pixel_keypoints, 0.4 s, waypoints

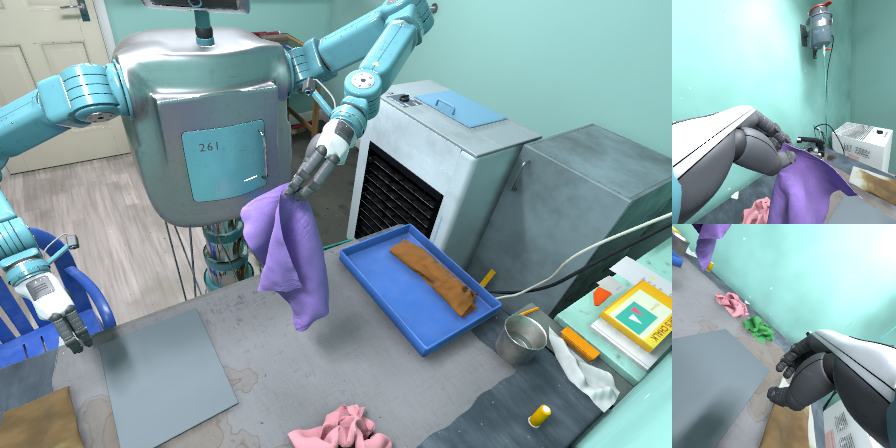R -482 215 725, 20 86 46, 65 23 -72, 25, tips 15 27 124, 21 67 125, 4 67 125. L -66 -56 617, -63 76 15, -20 -34 92, 0, tips 17 -44 122, 23 -57 126, 4 -52 124. Base. Camera 814, 9 -77 -64

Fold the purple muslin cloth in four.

R212593500245659503249677497t500500500i500500500m500500500 L510349490461436486463440486t501484493i497517493m500505498
